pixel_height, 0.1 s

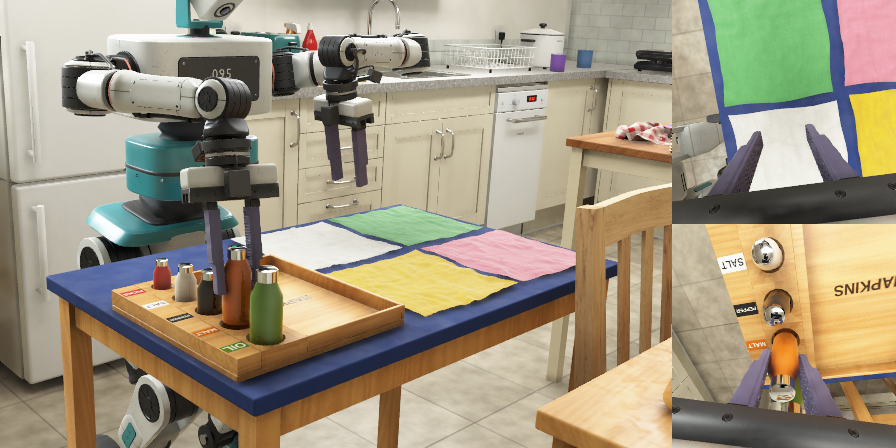R -125 387 1089, 11 97 -24, 91 0 42, 40. L 39 347 1656, 13 98 11, 66 0 -75, 64. Base. Camera 480, 1 26 97, 100 -3 0

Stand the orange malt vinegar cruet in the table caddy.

R236286089500500500494 L348176134 B500500500
